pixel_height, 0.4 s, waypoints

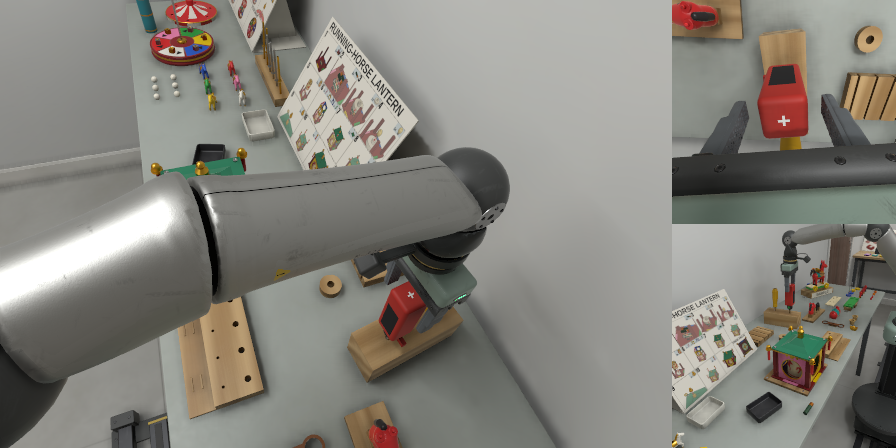R 139 472 241, 0 100 0, -47 0 88, 70. Base. Camera 684, 6 79 61, 100 -8 0

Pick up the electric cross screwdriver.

R400313165500500500500
